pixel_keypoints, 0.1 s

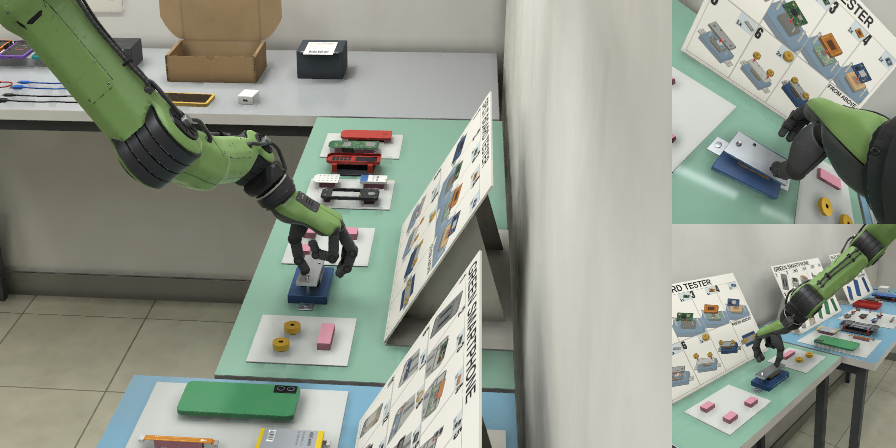R -22 69 1802, 6 91 42, 99 0 -14, 42, tips 14 19 124, 24 76 125, 6 76 125, -10 40 66. Base. Camera 869, -2 -91 -42

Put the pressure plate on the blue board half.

R479455492466557492506557491t501498501i500500500m500500500r500500500 B500500500
